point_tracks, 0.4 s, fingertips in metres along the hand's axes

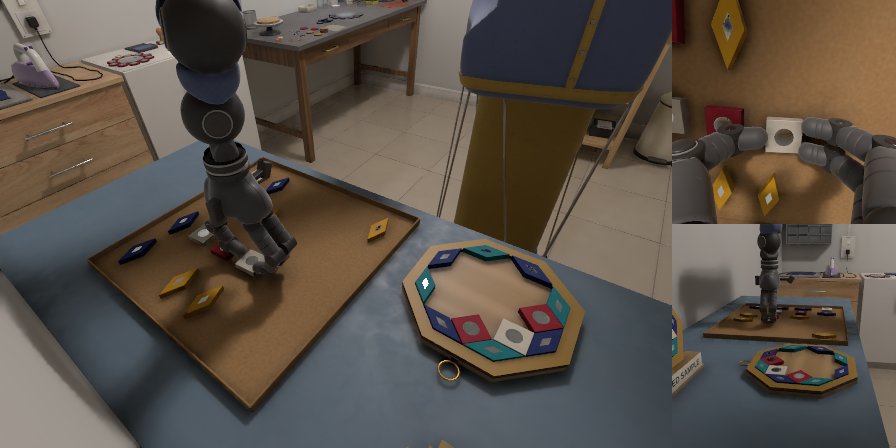R -144 62 627, 4 76 64, 86 30 -42, 34, tips 0 -29 158, 15 27 160, -15 27 160. Camera 461, -5 -76 -64
0: (237.1, 203.3, 0.550)
1: (240.6, 253.4, 0.638)
2: (264.2, 263.9, 0.616)
3 thumb: (0.000, -0.029, 0.158)
4 index: (0.015, 0.027, 0.160)
5 middle: (-0.015, 0.027, 0.160)

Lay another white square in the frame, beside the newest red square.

0: (268.5, 195.1, 0.528)
1: (271.2, 249.2, 0.613)
2: (289.3, 257.1, 0.597)
3 thumb: (0.000, -0.024, 0.156)
4 index: (0.015, 0.023, 0.159)
5 middle: (-0.015, 0.023, 0.159)
